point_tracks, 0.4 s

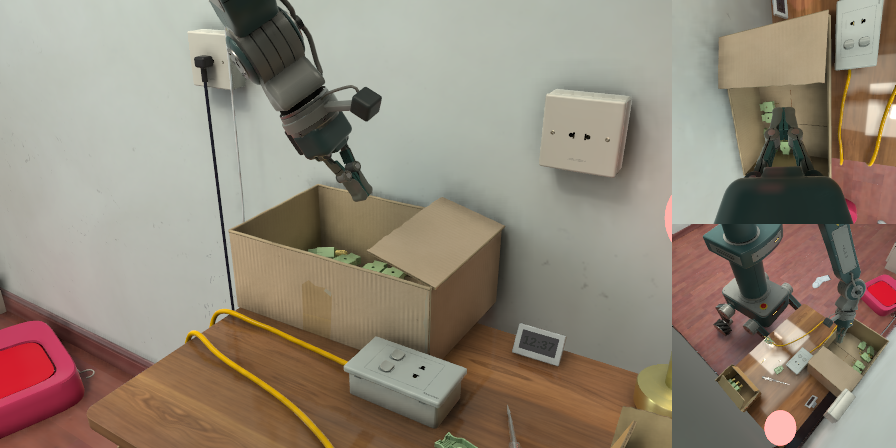R 29 -41 772, 53 78 34, -55 62 -56, 0. Camera 476, -3 -91 -41
0: (304.6, 105.4, 0.732)
1: (363.6, 184.1, 0.778)
2: (354.8, 193.9, 0.767)

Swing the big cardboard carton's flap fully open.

0: (304.1, 108.4, 0.737)
1: (362.4, 186.2, 0.784)
2: (353.6, 196.1, 0.773)
